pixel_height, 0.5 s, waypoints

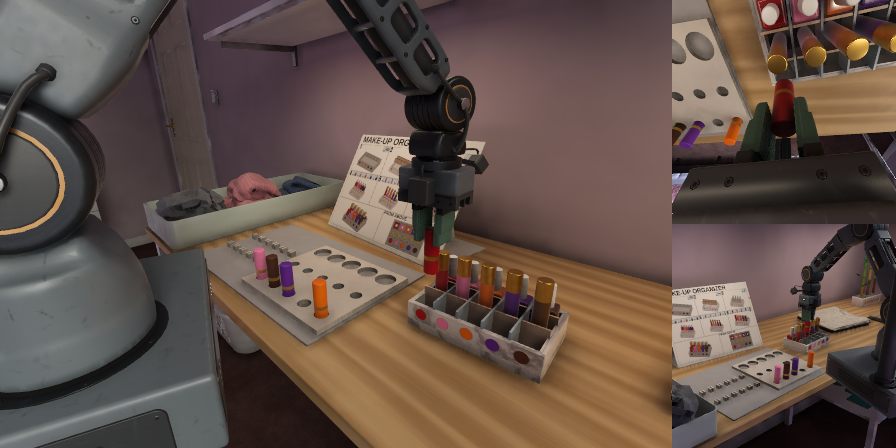R 140 196 497, 0 100 0, 71 0 -71, 23. Base. Camera 358, -2 33 94, 100 5 0

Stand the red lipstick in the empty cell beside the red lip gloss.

R430274090500499500477 B500500500
